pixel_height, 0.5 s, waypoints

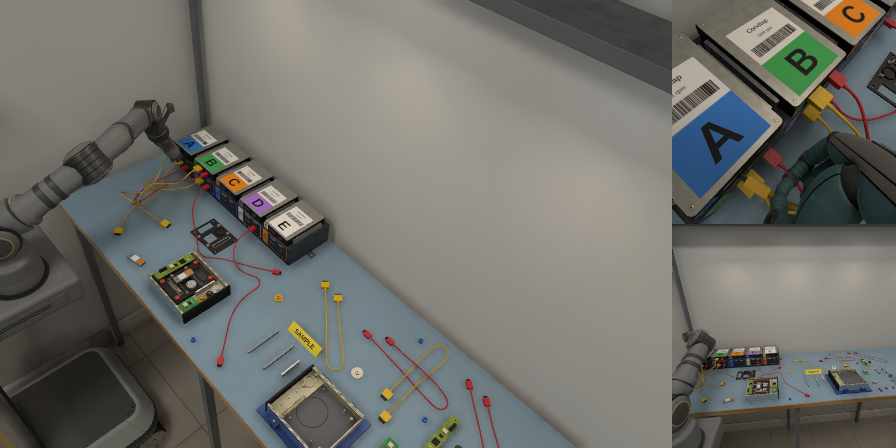R -419 1116 1343, -26 78 58, 65 58 -50, 0, tips 15 34 91, 16 44 92, 6 38 53. Base. Camera 1203, 7 72 70, 99 -10 0

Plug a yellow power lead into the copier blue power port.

R169154083559508539500t501510494i502492494m500500500 B500500500
